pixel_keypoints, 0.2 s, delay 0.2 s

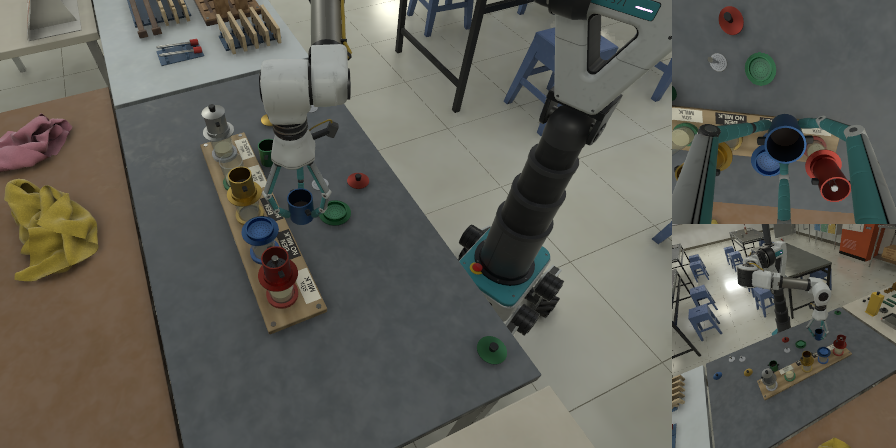R -73 -35 930, 2 62 78, 0 78 -62, 46, tips 0 -28 198, 27 15 199, -26 15 199. Base. Camera 860, -2 -62 -78

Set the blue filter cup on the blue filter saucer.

R412418485424467482418495492t500509498i486492496m515493496 B500500500
